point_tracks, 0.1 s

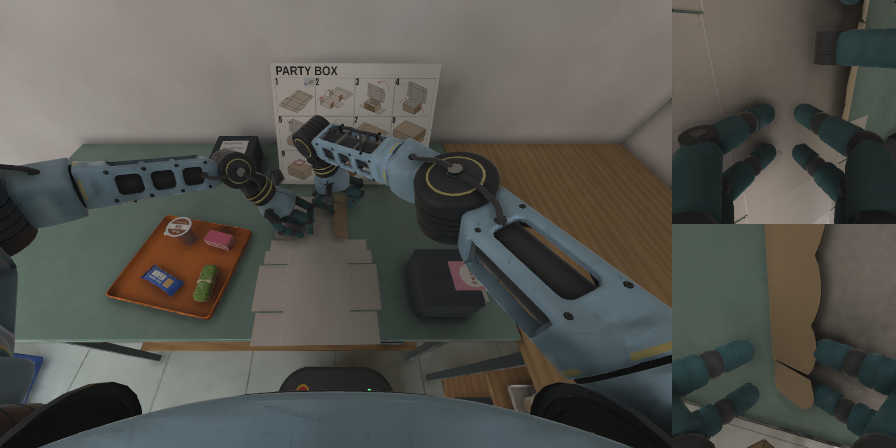R 18 -53 667, 29 56 78, -96 17 23, 37, tips 19 -27 111, 19 26 111, -19 26 111, -19 -26 111. L -79 5 605, 52 50 69, 85 -30 -43, 13, tips 19 15 131, 19 -15 131, -19 -14 131, -19 15 131. Base. Head 0 54. Camera 517, 0 -58 -81
0: (328.1, 172.5, 0.573)
1: (351.5, 202.0, 0.660)
2: (331.7, 205.8, 0.673)
3: (0.019, -0.027, 0.111)
4: (0.019, 0.026, 0.111)
5: (-0.019, 0.026, 0.111)
6: (-0.019, -0.026, 0.111)
10: (269.7, 197.9, 0.522)
11: (309.1, 223.2, 0.598)
12: (298.4, 227.0, 0.612)
13: (0.019, 0.015, 0.131)
14: (0.019, -0.015, 0.131)
15: (-0.019, -0.014, 0.131)
16: (-0.019, 0.015, 0.131)
base: (0.000, 0.000, 0.000)
head: (0.001, 0.949)

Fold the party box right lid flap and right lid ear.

0: (334.6, 172.1, 0.573)
1: (357.2, 201.6, 0.659)
2: (337.5, 205.4, 0.672)
3: (0.019, -0.026, 0.111)
5: (-0.019, 0.027, 0.111)
10: (270.6, 199.6, 0.526)
11: (310.6, 224.0, 0.600)
12: (298.0, 228.6, 0.618)
14: (0.019, -0.022, 0.133)
15: (-0.019, -0.026, 0.135)
head: (0.002, 0.948)
